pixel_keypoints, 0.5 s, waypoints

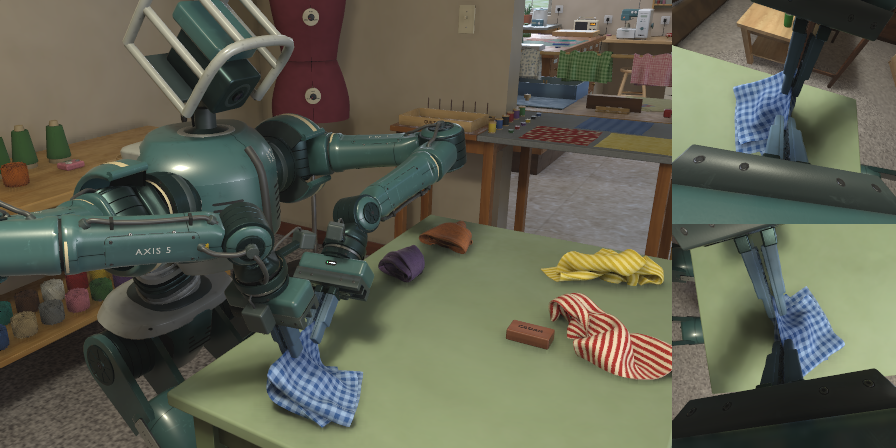R -63 171 903, 23 77 60, 88 10 -46, 4. L -34 162 956, -33 85 -42, -89 -12 45, 4. Base. Camera 1362, -2 -94 -35

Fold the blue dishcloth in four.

R407622541426704538442710536 L482582535451684534462686537 B500500500
